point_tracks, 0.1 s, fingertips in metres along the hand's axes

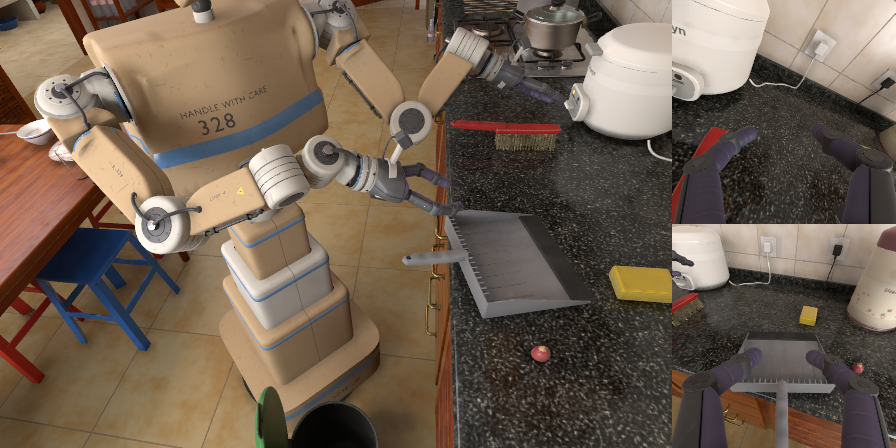R 195 -52 701, 94 19 29, 9 68 -72, 46, tips 0 -31 146, 0 31 147. L 511 -295 954, 89 46 -1, -15 27 -95, 57, tips 0 37 146, 0 -37 146. Camera 1557, -10 -72 -69
0: (385.3, 177.8, 0.667)
1: (442.8, 181.3, 0.725)
2: (453.7, 205.4, 0.677)
3 thumb: (0.000, -0.031, 0.146)
4 index: (0.000, 0.031, 0.147)
10: (506.6, 74.4, 0.956)
11: (558.3, 97.2, 0.918)
12: (546.4, 97.9, 0.991)
13 thumb: (0.000, 0.037, 0.146)
14 index: (0.000, -0.037, 0.146)

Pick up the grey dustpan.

0: (385.2, 178.0, 0.667)
1: (442.6, 181.3, 0.726)
2: (453.7, 205.7, 0.678)
10: (503.4, 63.0, 0.966)
11: (551.0, 90.1, 0.940)
12: (542.1, 84.5, 1.007)
